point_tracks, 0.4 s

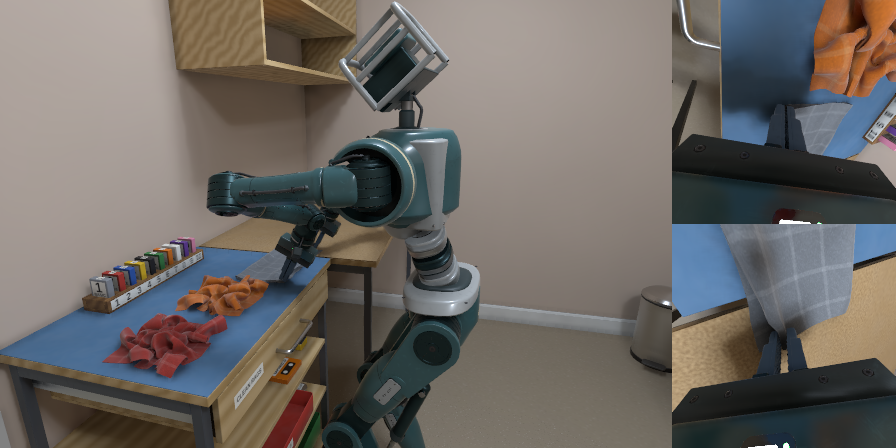R -83 76 1502, -42 83 38, -86 -49 13, 10. L -153 155 1224, -42 83 37, -87 -49 12, 2. Base. Camera 1303, -2 -96 -27
0: (325.7, 216.4, 1.457)
1: (315.7, 245.9, 1.500)
2: (308.7, 241.8, 1.504)
10: (299.0, 242.3, 1.180)
11: (280.4, 273.3, 1.226)
12: (286.6, 277.0, 1.223)
base: (0.000, 0.000, 0.000)

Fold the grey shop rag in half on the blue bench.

0: (325.8, 216.5, 1.457)
1: (316.9, 246.6, 1.500)
2: (307.3, 240.9, 1.505)
10: (299.0, 242.3, 1.179)
11: (278.7, 272.4, 1.226)
12: (288.2, 278.0, 1.222)
